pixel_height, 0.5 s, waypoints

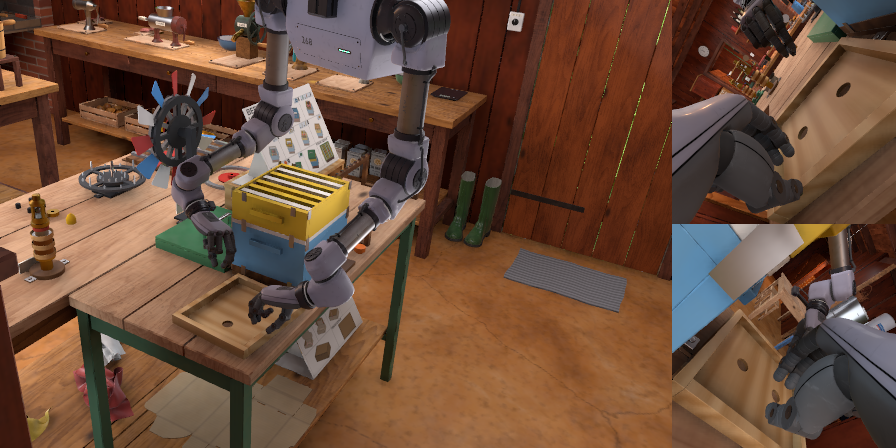R -236 862 1413, 10 90 -42, 80 -32 -51, 24, tips 15 27 124, 22 66 125, 5 66 125, -11 40 66, -27 37 59. L -102 906 1221, -41 91 -9, 80 31 -51, 24, tips 15 -27 125, 22 -67 126, 5 -66 125, -11 -40 66, -27 -38 60. Base. Camera 962, 4 46 89, 100 -8 0

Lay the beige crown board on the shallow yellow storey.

R220275055500500500500t500500500i500500500m500500500r500500500l500500500 L263322056500500500501t500500500i500500500m500500500r500500500l500500500 B500500500
